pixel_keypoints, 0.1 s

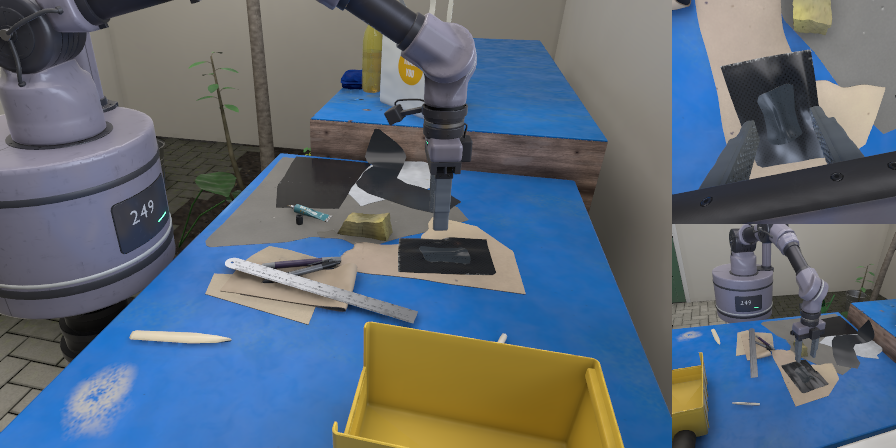R 177 -18 863, 5 88 47, 8 -47 88, 57. Camera 477, 0 -88 -48

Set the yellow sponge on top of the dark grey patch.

R578369521574483517574452521
